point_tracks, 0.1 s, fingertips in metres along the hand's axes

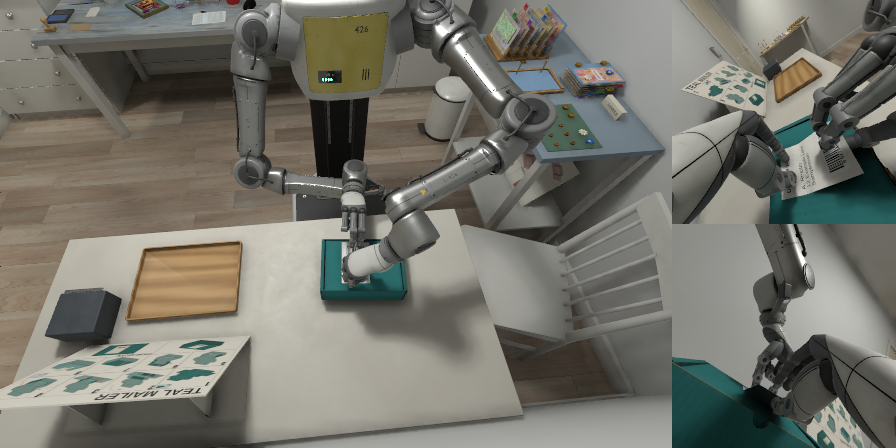R 54 50 858, -7 100 -2, -5 -3 -100, 18, tips 15 32 134, 25 65 135, 7 65 135, -11 43 71. L 54 134 830, -3 52 85, 97 -20 16, 6, tips 16 -35 134, 17 -66 136, 7 -47 80, -11 -44 72. Base. Camera 873, -1 -52 -86
0: (357.7, 197.7, 0.861)
1: (354.7, 241.3, 0.877)
2: (354.8, 241.7, 0.839)
3 thumb: (0.015, 0.032, 0.134)
4 index: (0.025, 0.065, 0.135)
5 middle: (0.007, 0.065, 0.135)
6 ring: (-0.011, 0.043, 0.071)
10: (360.3, 253.8, 0.728)
11: (360.3, 272.5, 0.832)
12: (350.9, 274.7, 0.828)
13 thumb: (0.016, -0.035, 0.134)
14 index: (0.017, -0.066, 0.136)
15 middle: (0.007, -0.047, 0.080)
16 ring: (-0.011, -0.044, 0.072)
base: (0.000, 0.000, 0.000)

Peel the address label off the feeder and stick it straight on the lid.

0: (357.7, 196.9, 0.863)
1: (354.7, 240.3, 0.878)
2: (354.9, 240.8, 0.843)
3 thumb: (0.015, 0.033, 0.134)
6 ring: (-0.011, 0.044, 0.071)
10: (360.9, 255.9, 0.738)
11: (360.6, 274.1, 0.843)
12: (350.8, 276.3, 0.838)
13 thumb: (0.016, -0.033, 0.135)
